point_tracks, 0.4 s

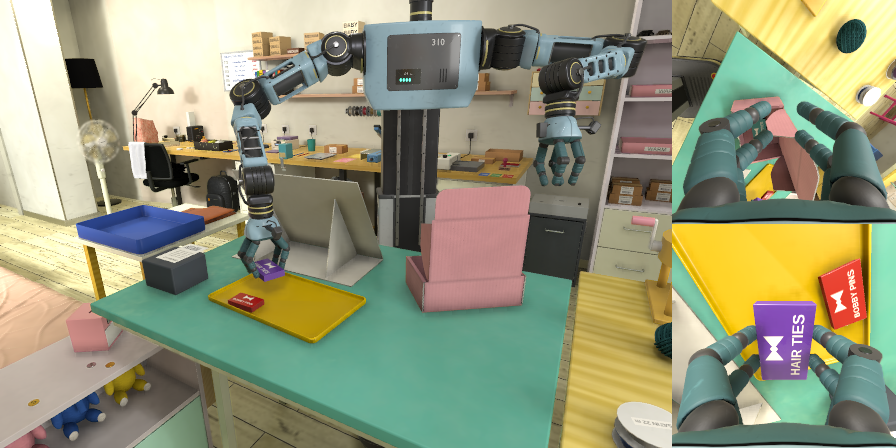R -176 107 1037, 3 95 32, -81 21 -55, 51, tips 19 -33 130, 19 34 131, -19 34 131, -19 -33 131. L 490 -98 910, 1 100 8, 7 7 -99, 26, tips 18 21 131, 19 -21 131, -19 -21 131, -19 21 131. Base. Camera 493, -3 -95 -32
0: (260.8, 220.1, 0.999)
1: (277.4, 261.9, 1.057)
2: (251.8, 269.3, 1.018)
3: (0.019, -0.033, 0.130)
4: (0.019, 0.034, 0.131)
5: (-0.019, 0.034, 0.131)
6: (-0.019, -0.033, 0.131)
10: (558.6, 123.1, 0.901)
11: (563.6, 178.0, 0.888)
12: (551.0, 178.7, 0.933)
13: (0.018, 0.021, 0.131)
14: (0.019, -0.021, 0.131)
15: (-0.019, -0.021, 0.131)
16: (-0.019, 0.021, 0.131)
base: (0.000, 0.000, 0.000)

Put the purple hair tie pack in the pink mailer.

0: (270.7, 193.2, 0.967)
1: (284.0, 238.1, 1.023)
2: (264.9, 244.1, 0.987)
3: (0.019, -0.024, 0.129)
4: (0.019, 0.019, 0.128)
5: (-0.019, 0.019, 0.128)
6: (-0.019, -0.020, 0.128)
10: (558.6, 123.1, 0.901)
11: (563.5, 178.0, 0.888)
12: (551.0, 178.7, 0.933)
14: (0.019, -0.021, 0.130)
16: (-0.019, 0.020, 0.131)
